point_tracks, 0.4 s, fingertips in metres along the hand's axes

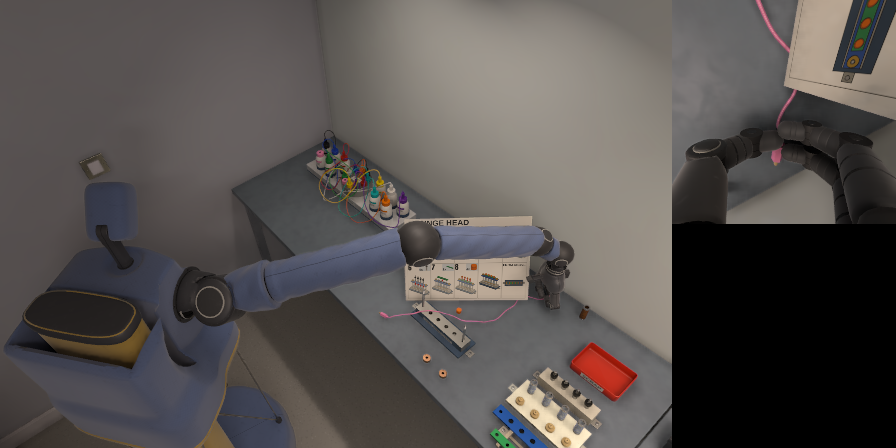R 729 253 1627, 17 62 77, -5 -77 64, 0, tips 0 -12 160, 15 2 157, -15 8 161. Base. Camera 1402, -10 -71 -70
0: (550.9, 277.5, 1.535)
1: (545.7, 298.4, 1.621)
2: (543.7, 293.4, 1.633)
3 thumb: (0.000, -0.012, 0.160)
4 index: (0.015, 0.002, 0.157)
5 middle: (-0.015, 0.008, 0.161)
base: (0.000, 0.000, 0.000)

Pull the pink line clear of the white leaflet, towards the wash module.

0: (549.9, 277.5, 1.537)
1: (545.6, 297.1, 1.625)
2: (543.1, 292.1, 1.638)
3 thumb: (0.000, 0.001, 0.151)
4 index: (0.015, -0.003, 0.155)
5 middle: (-0.015, -0.003, 0.155)
